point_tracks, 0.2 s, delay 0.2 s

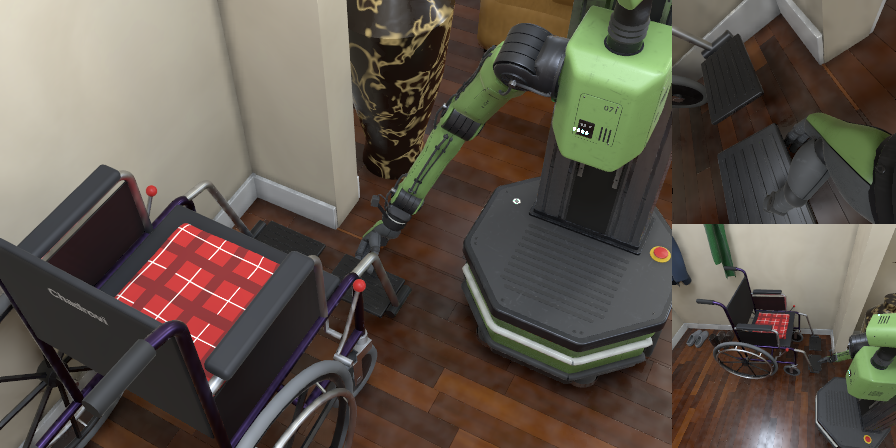R 73 115 2187, -31 94 -13, -33 2 94, 74, tips 15 2 124, 21 91 125, 4 91 125, -13 92 121. Camera 1887, -6 -63 -77
0: (377.0, 223.8, 2.202)
1: (369.6, 267.6, 2.143)
2: (356.7, 266.4, 2.232)
3: (0.015, 0.002, 0.124)
4: (0.021, 0.091, 0.125)
5: (0.004, 0.091, 0.125)
6: (-0.013, 0.092, 0.121)

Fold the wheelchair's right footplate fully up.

0: (373.5, 222.5, 2.182)
1: (367.4, 267.1, 2.123)
2: (353.4, 265.6, 2.212)
3: (0.015, 0.001, 0.124)
